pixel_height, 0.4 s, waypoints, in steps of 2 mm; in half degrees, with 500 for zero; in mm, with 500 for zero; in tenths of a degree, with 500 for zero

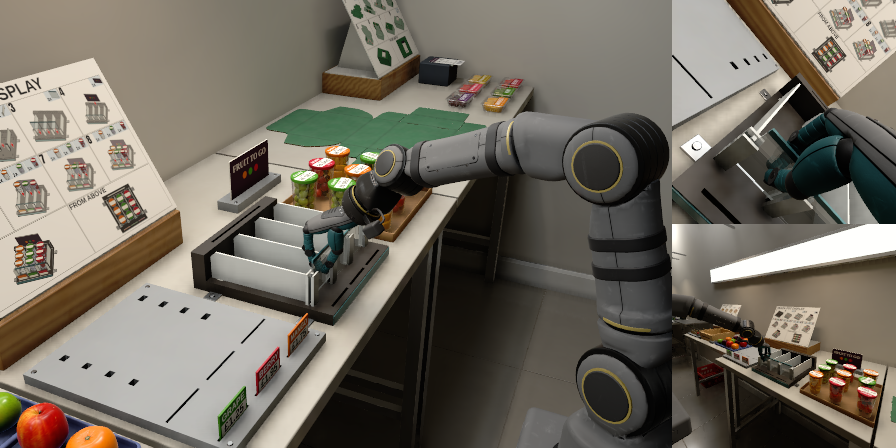R -16 533 915, -7 100 3, -93 -7 36, 0, tips 13 32 104, 18 43 105, 4 43 105. Base. Camera 1401, 1 45 89, 100 -2 0

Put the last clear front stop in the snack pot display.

R320271428t501510497i499494498m500497499 B500500500
